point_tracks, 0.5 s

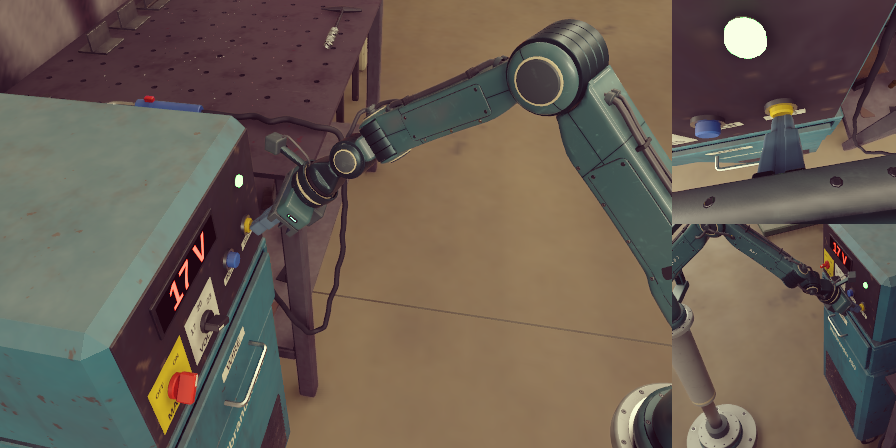R -124 3 905, -68 44 59, 20 -66 73, 0. Camera 1554, -2 -75 -67
0: (306.5, 189.0, 0.834)
1: (256.8, 228.7, 0.897)
2: (260.5, 220.6, 0.912)

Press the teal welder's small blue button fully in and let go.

0: (312.5, 211.0, 0.796)
1: (260.1, 250.8, 0.859)
2: (264.0, 241.9, 0.874)
